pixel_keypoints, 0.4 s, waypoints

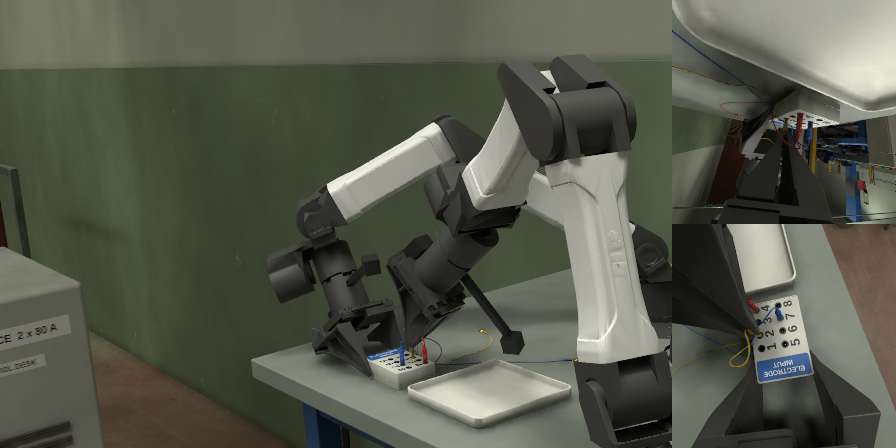R 70 189 1455, 33 89 -32, -87 17 -46, 60. L 105 154 1423, -51 59 63, -65 21 -73, 5. Camera 491, -9 -98 -20

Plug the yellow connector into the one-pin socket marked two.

R520586500571696498528714502 L629598501572675502581670499
